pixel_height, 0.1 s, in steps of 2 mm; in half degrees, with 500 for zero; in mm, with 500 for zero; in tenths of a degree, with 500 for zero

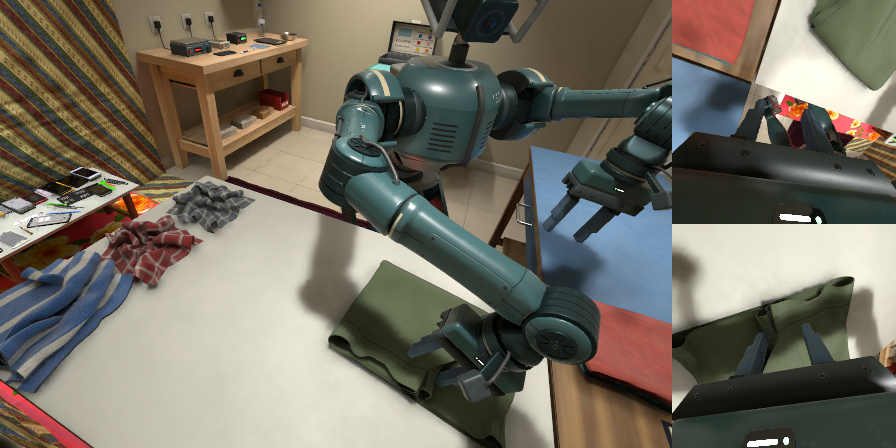R 178 458 245, -38 89 24, -75 -45 49, 49. L 449 341 450, -18 98 4, -96 -19 22, 50. Base. Camera 1275, 4 62 78, 100 -7 0

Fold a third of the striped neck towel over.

R439358418498495497502 L565228467 B500500500
